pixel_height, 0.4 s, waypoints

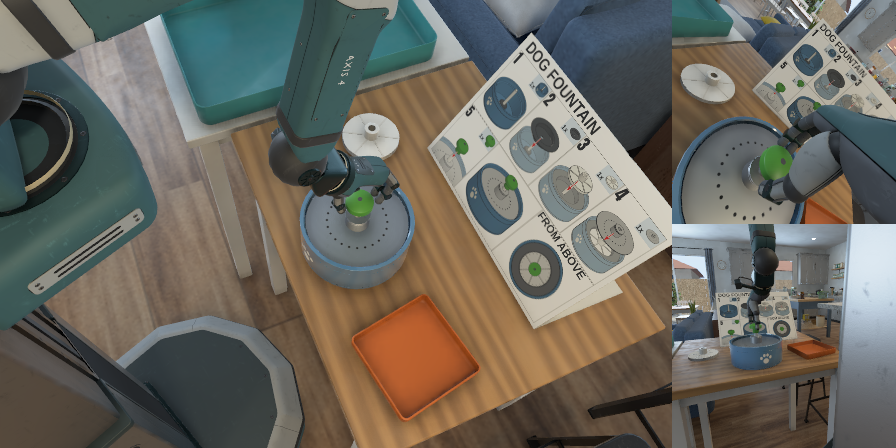R 65 778 475, 0 100 0, 90 0 44, 50, tips 15 14 125, 21 79 126, 4 78 125. Base. Camera 921, 3 88 48, 100 -3 0

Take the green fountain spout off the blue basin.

R359200140500500500476t501526495i499481497m500488498
